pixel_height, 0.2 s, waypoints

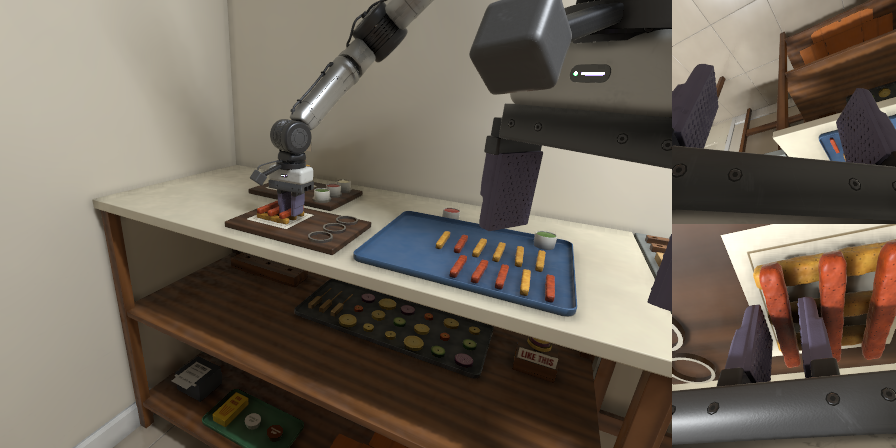R -98 300 905, 0 100 0, -88 0 48, 24. L 143 80 208, 0 100 0, -44 0 90, 94. Base. Camera 346, 1 35 94, 100 -4 0

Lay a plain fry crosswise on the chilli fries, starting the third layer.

R291201061500500500500 B500500500
